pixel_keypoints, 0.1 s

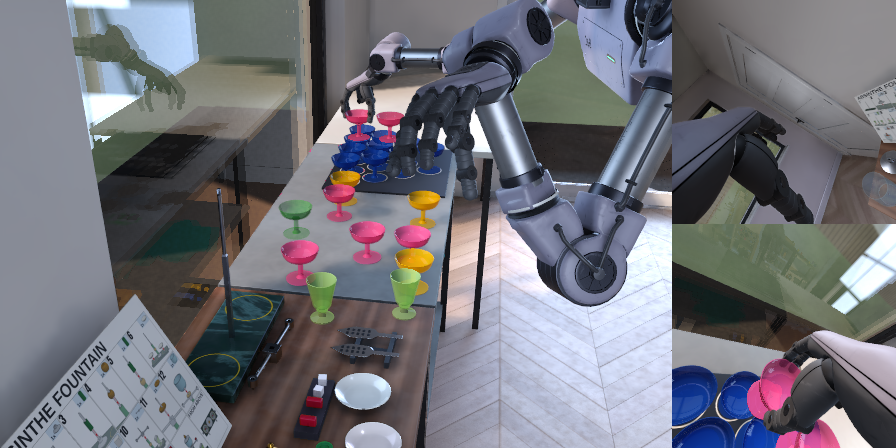R 64 -301 1993, 1 90 43, -75 -28 60, 64, tips 15 9 124, 24 88 125, 5 89 125, -12 43 56, -28 40 51. L 107 -49 752, -11 98 -16, 70 19 69, 96, tips 15 12 123, 26 -105 124, 5 -106 125, -16 -106 122, -40 -102 103. Base. Camera 762, -1 -90 -44

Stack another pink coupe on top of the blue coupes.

R525281507534347509516340505t500503500i500497500m500498500r500500500l500499501 L609268500632447500565409500 B500500500
